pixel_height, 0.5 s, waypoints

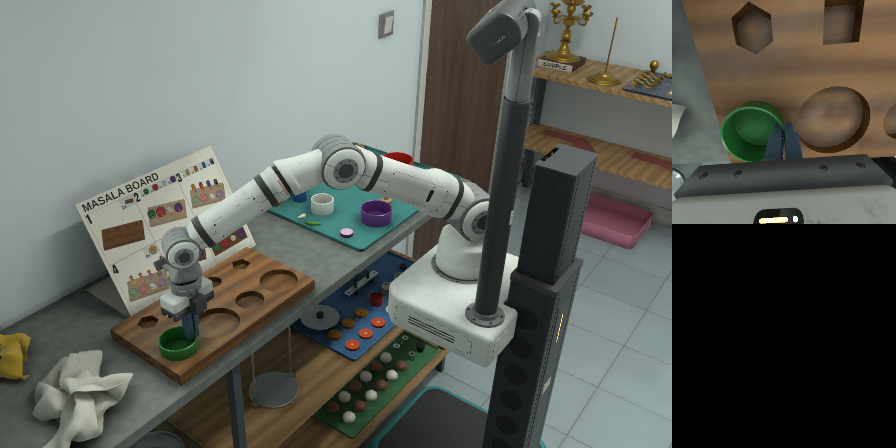R -314 993 1170, 0 100 -1, 61 0 79, 3. Base. Camera 1043, 0 52 86, 100 -1 0

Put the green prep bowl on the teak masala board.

R191332049500500500513 B500500500
